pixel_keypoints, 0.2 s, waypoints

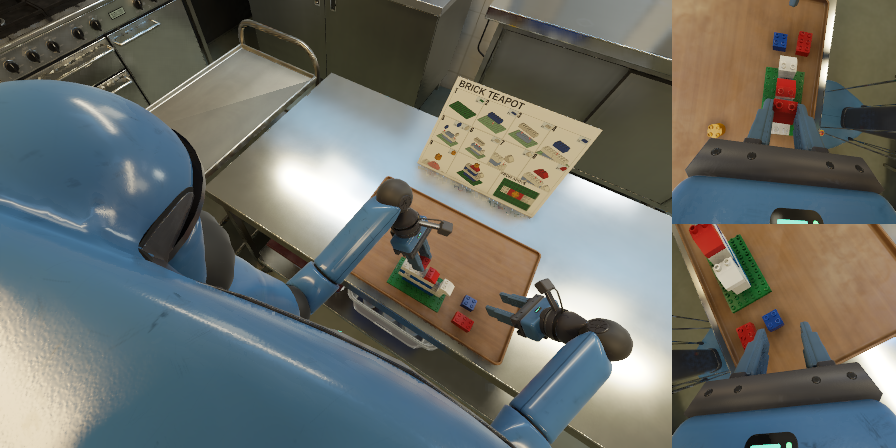R 415 206 762, -37 -4 93, 80 -52 30, 46. L 218 92 762, 43 67 61, -58 72 -38, 31. Base. Camera 1696, 0 -49 -87

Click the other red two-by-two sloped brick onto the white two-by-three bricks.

R709643500 L569512523581562526585553511 B500500500
